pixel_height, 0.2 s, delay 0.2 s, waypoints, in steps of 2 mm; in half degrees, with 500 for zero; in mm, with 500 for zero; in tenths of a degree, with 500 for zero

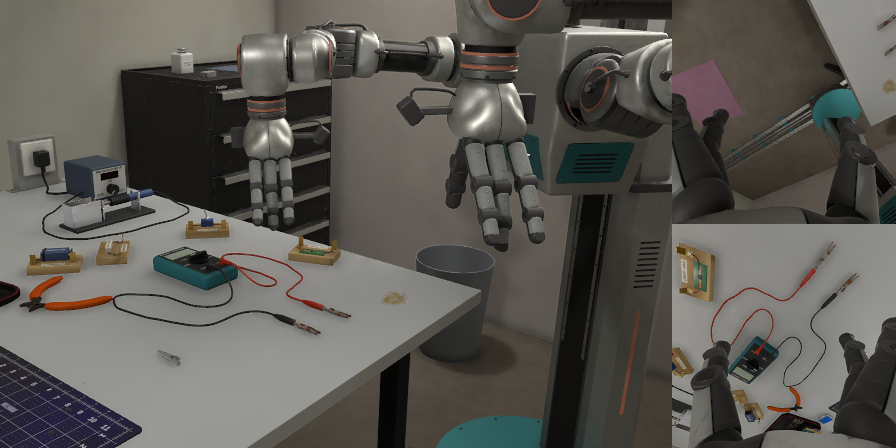R -99 330 1081, 4 100 1, 12 0 -99, 126, tips 0 -75 145, 23 102 129, 0 73 147, -23 103 129. L 159 227 730, 0 100 0, -17 0 99, 126, tips 0 75 145, 23 -102 129, 0 -73 147, -23 -102 129. Base. Camera 1249, 1 31 95, 100 -2 0

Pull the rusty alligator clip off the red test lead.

R268208457507548461471t500516499i500501499m500481499r500499501 L474213511500500500471t500484500i500501501m500519500r500501501 B500500500
